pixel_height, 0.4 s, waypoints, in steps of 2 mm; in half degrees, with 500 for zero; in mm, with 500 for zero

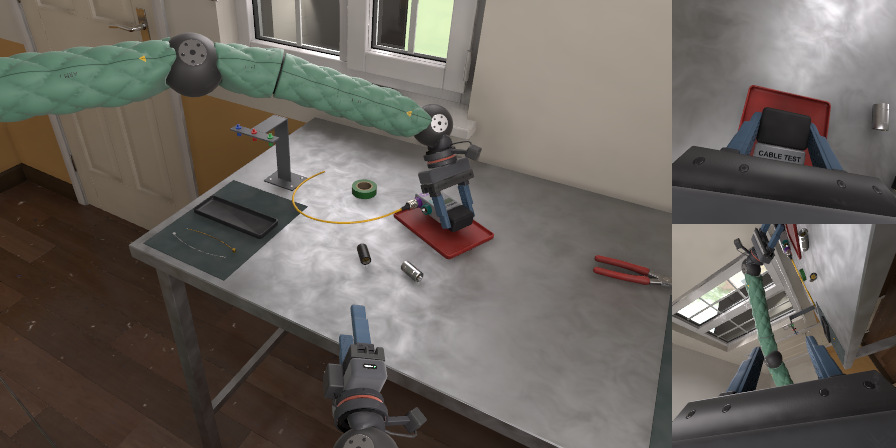R 25 601 546, -6 -6 100, -23 97 4, 60. L 267 682 941, 30 84 -45, -84 1 -54, 60. Camera 1578, 0 60 80, 100 0 0

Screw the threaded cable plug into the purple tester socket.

R351331485 L456218446500500500490
